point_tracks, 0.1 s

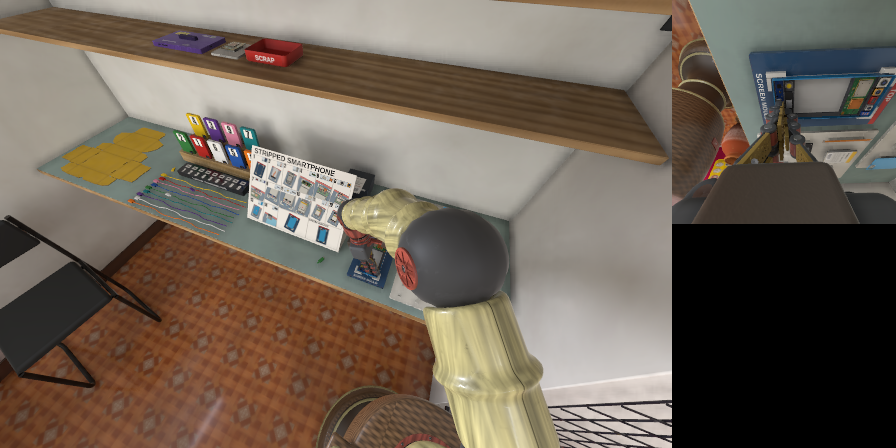R 130 159 862, 31 67 67, 37 -74 56, 0. Camera 1615, 0 -61 -79
0: (364.4, 247.7, 0.782)
1: (371.4, 271.0, 0.857)
2: (373.1, 266.2, 0.868)

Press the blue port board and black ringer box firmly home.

0: (363.7, 251.9, 0.797)
1: (370.9, 274.6, 0.872)
2: (372.6, 269.8, 0.883)
